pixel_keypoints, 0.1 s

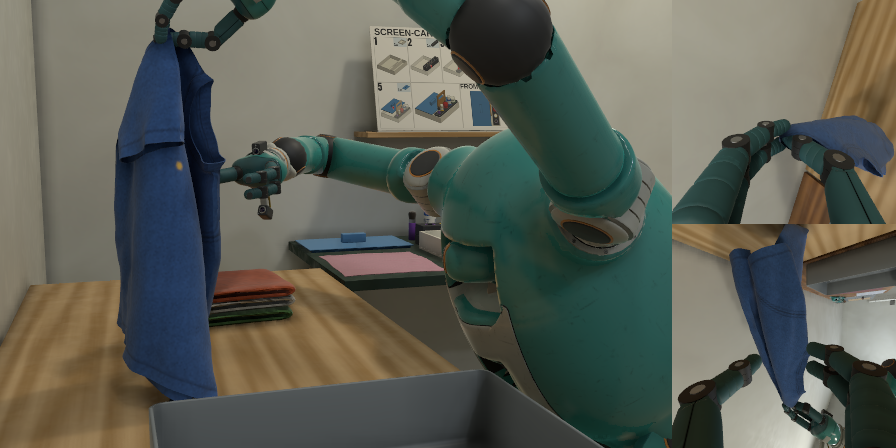R -156 -57 1099, -29 26 -92, 96 4 -29, 49, tips 0 -33 145, 12 32 147, -12 32 147. L -204 -232 904, -84 52 14, 51 68 52, 0, tips 0 6 146, 12 -1 147, -12 -4 148. Base. Camera 357, 0 -99 -14

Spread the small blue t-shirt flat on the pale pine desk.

R427420502376443503415445503t500500500i500501500m500500500 L412138507335221504325202502t500466476i500527483m500529483
